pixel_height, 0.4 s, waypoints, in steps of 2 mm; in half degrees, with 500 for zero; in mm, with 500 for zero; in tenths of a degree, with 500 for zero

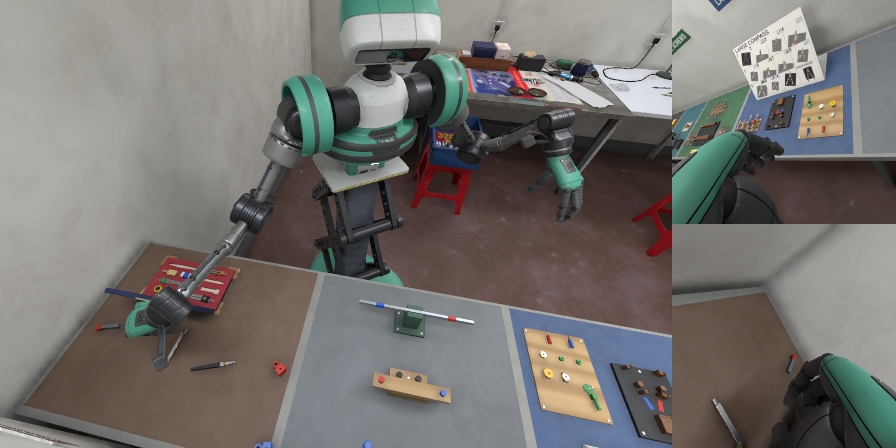R -426 748 299, -5 96 26, -99 -2 -13, 10, tips 18 29 106, 18 64 108, 7 43 74, -10 40 66, -22 39 60. L 595 573 600, 0 100 -1, -40 1 92, 96, tips 15 12 123, 21 -106 124, 4 -106 125, -13 -107 122, -28 -104 102. Base. Camera 1659, 2 74 67, 100 -2 0

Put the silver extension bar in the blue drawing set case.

R177338405503536498499i500500500m500500500r500500500l501500500 L543203543 B500500500
